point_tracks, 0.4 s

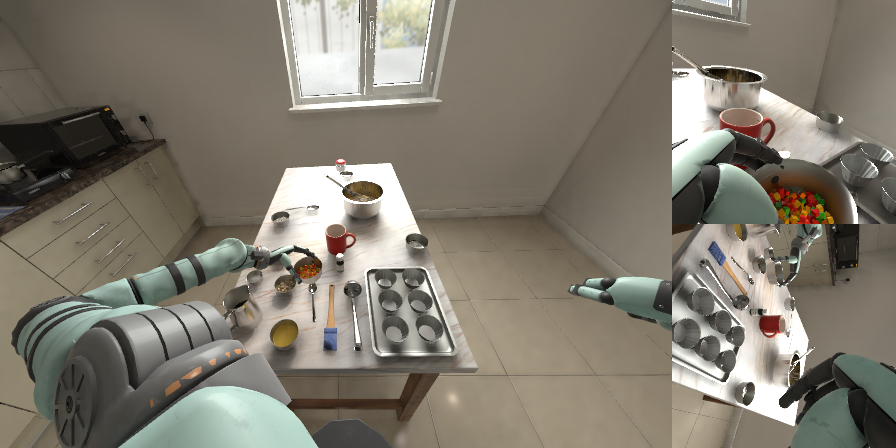R 371 107 309, 41 29 86, -80 -34 49, 31, tips 13 10 104, 13 69 105, 5 37 62. L -85 127 650, 78 62 10, -38 58 -72, 76, tips 12 7 104, 18 -82 105, 3 -79 106. Head 46 36. Camera 1431, -6 -78 -63
0: (687.2, 301.6, 0.205)
1: (631.2, 310.4, 0.296)
2: (579.8, 291.7, 0.321)
3: (0.013, 0.010, 0.104)
4: (0.013, 0.069, 0.105)
5: (0.005, 0.037, 0.062)
10: (272.7, 241.4, 0.639)
11: (297.5, 279.5, 0.616)
12: (313.3, 255.6, 0.685)
13: (0.012, 0.007, 0.104)
14: (0.018, -0.082, 0.105)
15: (0.003, -0.079, 0.106)
head: (0.800, 0.621)

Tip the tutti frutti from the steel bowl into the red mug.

0: (687.4, 301.7, 0.205)
1: (631.2, 310.3, 0.296)
2: (579.9, 291.6, 0.321)
3: (0.013, 0.009, 0.104)
10: (273.4, 219.3, 0.684)
11: (298.7, 252.1, 0.680)
12: (308.7, 235.0, 0.740)
13: (0.013, -0.011, 0.107)
14: (0.018, -0.068, 0.106)
15: (0.004, -0.073, 0.106)
